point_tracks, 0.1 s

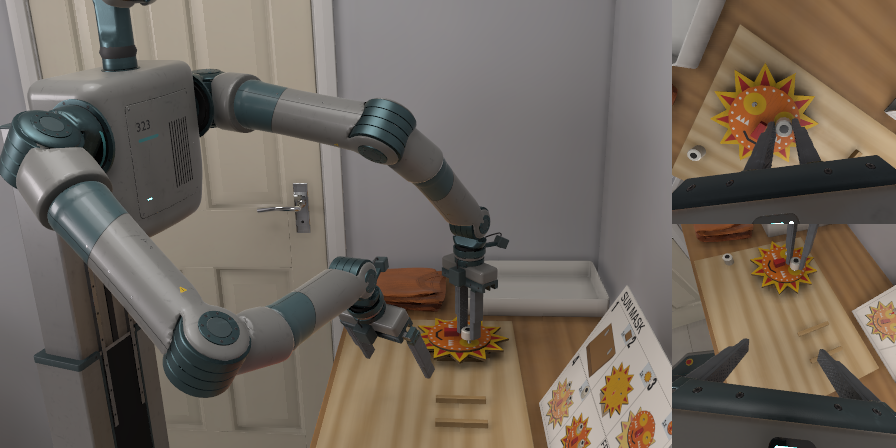R 120 264 1449, 36 66 66, 79 16 -59, 128. L 297 238 1669, 5 94 33, 55 25 -80, 31. Base. Camera 861, -5 -94 -33
0: (376.7, 323.5, 1.370)
1: (365.8, 348.9, 1.493)
2: (429.5, 369.6, 1.405)
10: (468.2, 279.9, 1.630)
11: (475.7, 333.3, 1.649)
12: (460.1, 325.2, 1.689)
base: (0.000, 0.000, 0.000)

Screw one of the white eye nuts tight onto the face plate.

0: (376.9, 323.7, 1.370)
1: (365.9, 349.1, 1.493)
2: (429.6, 369.8, 1.405)
10: (468.4, 280.9, 1.630)
11: (474.5, 333.6, 1.652)
12: (461.4, 326.7, 1.686)
